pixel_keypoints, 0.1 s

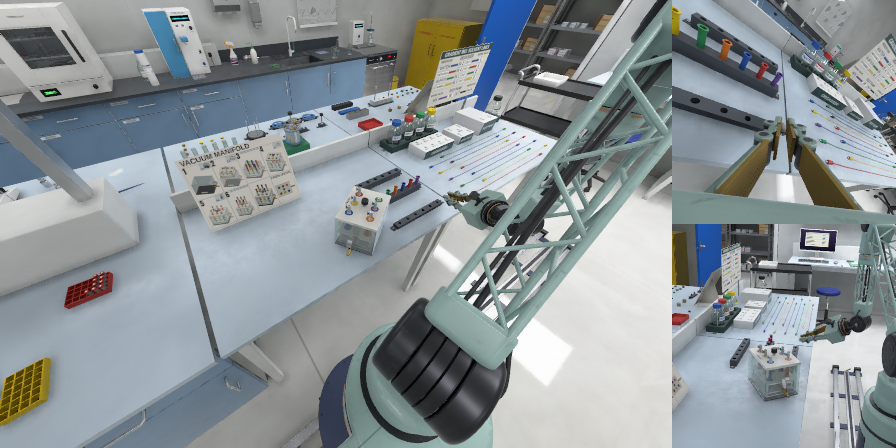R 500 -117 980, -12 -33 94, 80 -60 -10, 10. Base. Head -33 48. Camera 727, 0 -67 -74

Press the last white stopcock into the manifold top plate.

R633466497611460497614456498
